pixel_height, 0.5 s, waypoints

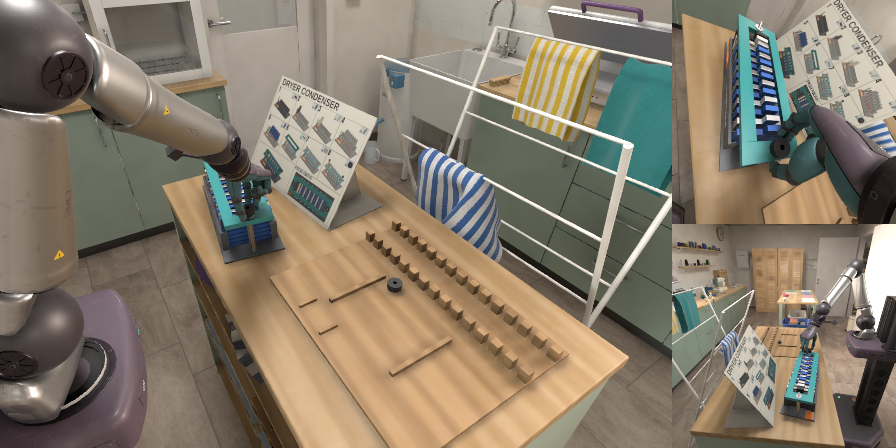R -195 510 755, 0 100 -2, 19 2 98, 40, tips 15 19 124, 24 74 126, 6 74 126, -10 40 66, -22 39 59. Base. Camera 639, 0 59 81, 100 0 0

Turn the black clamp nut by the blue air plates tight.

R247206132502379502501t500500500i500500500m500501500r500500499l501500500 B500500500
